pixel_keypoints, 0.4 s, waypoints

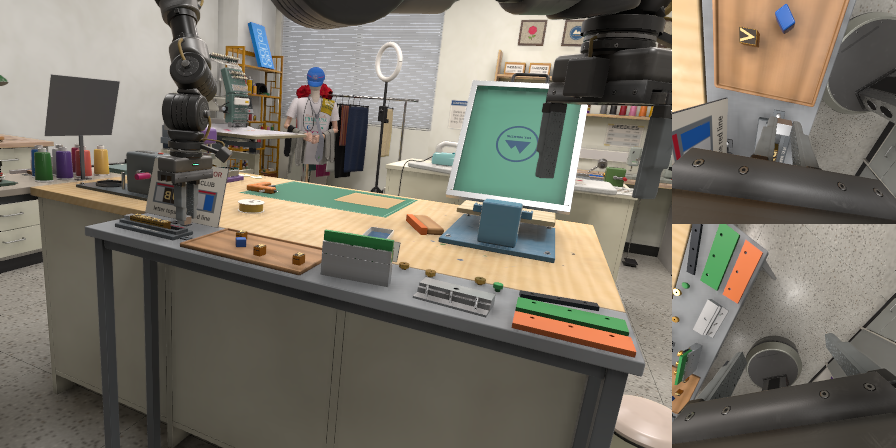R 267 -51 488, -8 97 24, 37 25 -89, 110. L -315 -22 981, -8 97 24, -44 18 -88, 20. Base. Camera 295, 8 -97 -24

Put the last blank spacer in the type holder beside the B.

R777247499 L337401527334484535341482517 B500500500
